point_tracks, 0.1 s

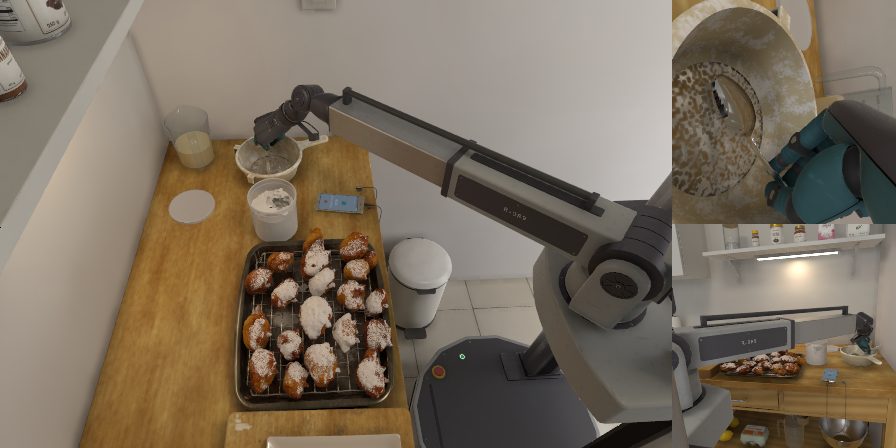R -196 -236 1301, -16 14 98, -90 38 -20, 2, tips 16 40 121, 24 58 122, 5 55 122, -8 29 64, -17 31 56. Camera 897, 1 -65 -76
0: (268.8, 128.5, 1.184)
1: (271.9, 141.6, 1.303)
2: (265.0, 144.2, 1.299)
3: (0.016, 0.040, 0.121)
4: (0.024, 0.058, 0.122)
5: (0.005, 0.055, 0.122)
6: (-0.008, 0.029, 0.064)
7: (-0.017, 0.031, 0.056)

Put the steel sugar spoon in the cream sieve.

0: (268.8, 128.5, 1.184)
1: (273.6, 140.9, 1.304)
2: (263.2, 144.8, 1.298)
3: (0.015, 0.032, 0.121)
4: (0.024, 0.064, 0.123)
5: (0.005, 0.062, 0.122)
6: (-0.008, 0.029, 0.067)
7: (-0.017, 0.031, 0.058)
